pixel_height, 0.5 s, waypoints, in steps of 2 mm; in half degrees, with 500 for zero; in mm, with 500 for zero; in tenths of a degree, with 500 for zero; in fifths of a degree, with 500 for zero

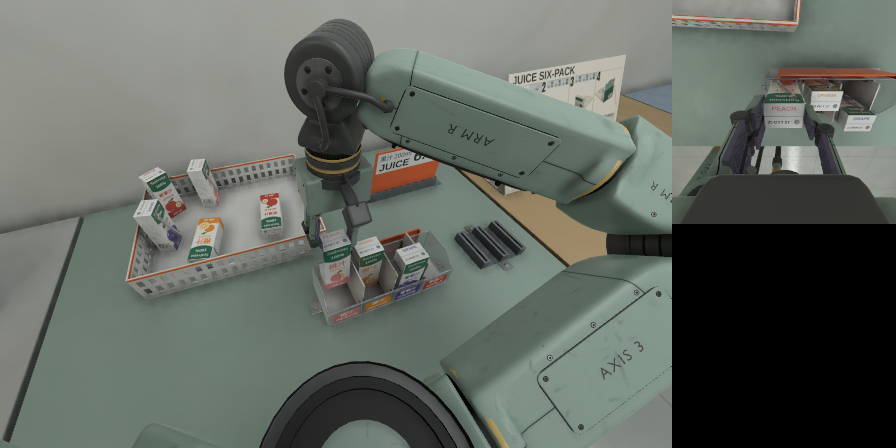R -3 333 265, 0 100 0, 93 0 36, 47. Base. Head 15 48. Camera 1323, 0 74 67, 100 0 0

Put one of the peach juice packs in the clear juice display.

R333257472500500500497 B500500500 E500499
